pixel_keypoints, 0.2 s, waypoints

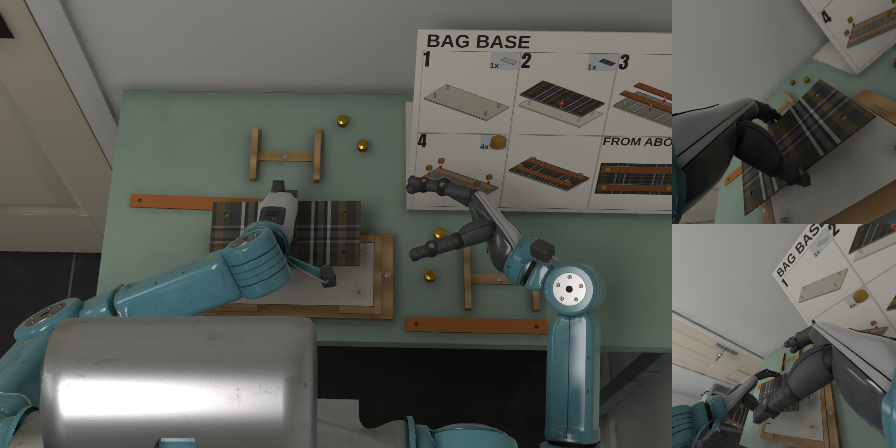R 108 -8 1221, -100 1 6, 3 -79 61, 96, tips 15 -12 123, 21 106 124, 4 106 125. L -72 21 1341, 3 36 93, -2 93 -36, 96, tips 15 0 126, 22 -112 121, 4 -112 124. Base. Camera 1310, -1 -39 -92

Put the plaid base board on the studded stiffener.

R671488500 L454487501458585501461488499t500492501i499504501m500504500 B500500500
